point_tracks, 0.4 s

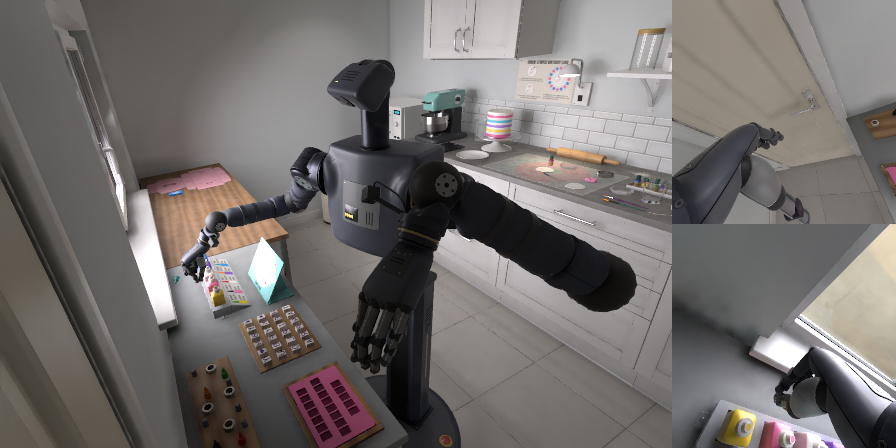R -489 194 1330, 7 90 43, -94 20 -26, 0, tips 14 39 125, 18 50 125, 7 44 73, -10 40 65, -21 39 59. L 71 158 549, 7 90 44, 67 -37 64, 96, tips 15 12 123, 21 -106 124, 4 -106 125, -13 -107 122, -28 -104 102. Base. Camera 860, -7 -90 -44
0: (188.8, 248.5, 1.278)
1: (199.9, 277.2, 1.333)
2: (194.0, 278.6, 1.328)
3: (0.014, 0.039, 0.125)
4: (0.018, 0.050, 0.125)
5: (0.007, 0.044, 0.073)
6: (-0.010, 0.040, 0.065)
7: (-0.021, 0.039, 0.059)
10: (382.3, 261.2, 0.496)
11: (405.5, 310.8, 0.586)
12: (358.6, 354.8, 0.511)
13: (0.015, 0.012, 0.123)
14: (0.021, -0.106, 0.124)
15: (0.004, -0.106, 0.125)
16: (-0.013, -0.107, 0.122)
17: (-0.028, -0.104, 0.102)
base: (0.000, 0.000, 0.000)

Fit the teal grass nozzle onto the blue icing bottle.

0: (182.5, 239.3, 1.302)
1: (196.0, 267.7, 1.356)
2: (185.5, 269.4, 1.351)
3: (0.014, 0.020, 0.124)
4: (0.016, 0.068, 0.126)
10: (382.3, 261.3, 0.496)
11: (405.6, 310.8, 0.586)
12: (358.6, 354.9, 0.511)
